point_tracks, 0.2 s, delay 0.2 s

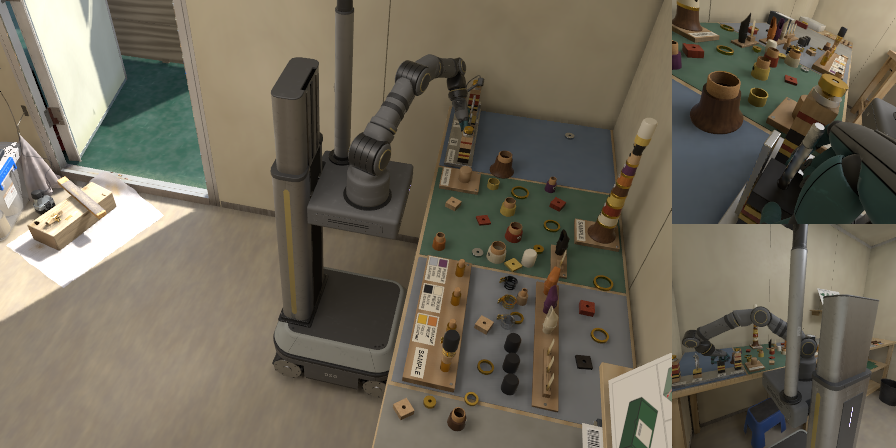R 452 -315 2111, 37 73 57, -25 67 -70, 20, tips 13 17 91, 14 61 92, 6 38 53. Base. Camera 1318, 1 -71 -70
0: (458.8, 100.8, 2.043)
1: (468.3, 127.2, 2.125)
2: (467.1, 134.0, 2.097)
3: (0.013, 0.017, 0.091)
4: (0.014, 0.061, 0.092)
5: (0.006, 0.038, 0.053)
base: (0.000, 0.000, 0.000)

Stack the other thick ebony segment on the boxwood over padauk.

0: (458.5, 101.8, 2.045)
1: (468.1, 127.6, 2.130)
2: (466.8, 135.4, 2.098)
3: (0.013, 0.011, 0.091)
4: (0.013, 0.066, 0.092)
